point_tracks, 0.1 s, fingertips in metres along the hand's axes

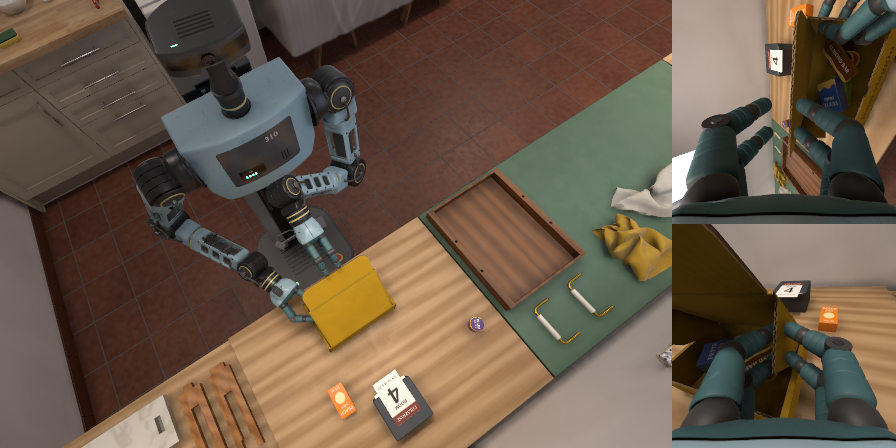R -68 260 958, 78 62 -8, -63 76 -15, 0, tips 18 -7 131, 19 7 130, -19 8 131, -19 -7 131. L -19 107 877, 50 85 18, -23 -8 97, 25, tips 18 20 131, 19 -21 131, -19 -20 131, -19 20 131. Base. Camera 1104, -8 -41 -91
0: (278.4, 287.7, 0.967)
1: (313.1, 311.9, 0.960)
2: (308.6, 317.6, 0.957)
3 thumb: (0.018, -0.007, 0.131)
4 index: (0.019, 0.007, 0.130)
5 middle: (-0.019, 0.008, 0.131)
6 ring: (-0.019, -0.007, 0.131)
10: (303.9, 224.9, 0.855)
11: (325.9, 262.5, 0.899)
12: (329.5, 265.9, 0.856)
13 thumb: (0.018, 0.020, 0.131)
14 index: (0.019, -0.021, 0.131)
15 middle: (-0.019, -0.020, 0.131)
16 ring: (-0.019, 0.020, 0.131)
base: (0.000, 0.000, 0.000)

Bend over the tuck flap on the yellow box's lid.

0: (278.4, 287.9, 0.968)
1: (313.2, 312.1, 0.960)
2: (308.7, 317.8, 0.957)
3 thumb: (0.018, 0.004, 0.125)
4 index: (0.019, 0.000, 0.127)
5 middle: (-0.019, -0.004, 0.126)
6 ring: (-0.019, 0.008, 0.124)
10: (305.0, 227.5, 0.861)
11: (326.9, 264.9, 0.903)
12: (330.3, 268.0, 0.863)
13 thumb: (0.018, 0.018, 0.131)
14 index: (0.019, -0.017, 0.130)
15 middle: (-0.019, -0.016, 0.130)
16 ring: (-0.019, 0.017, 0.130)
